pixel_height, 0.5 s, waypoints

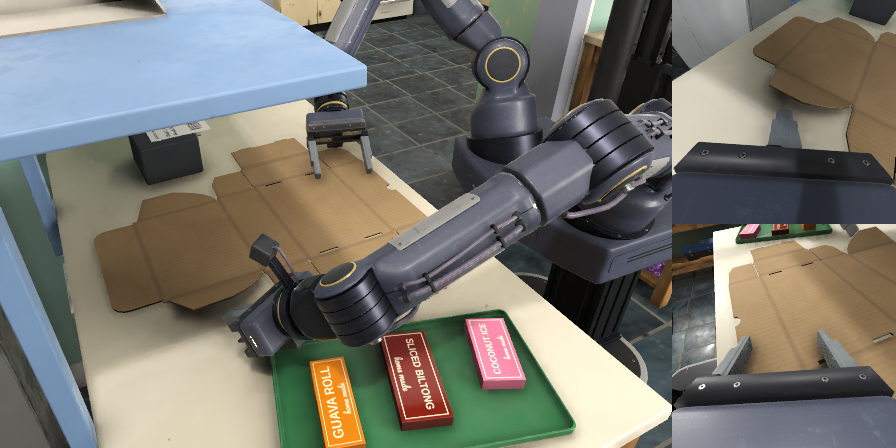R 9 525 924, 15 49 -86, -98 0 -18, 88. L -139 524 528, -69 55 47, 56 0 83, 0. Base. Camera 542, -1 58 82, 100 1 0

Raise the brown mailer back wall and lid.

R342170012502500499500 L217299020500501500501 B500500500
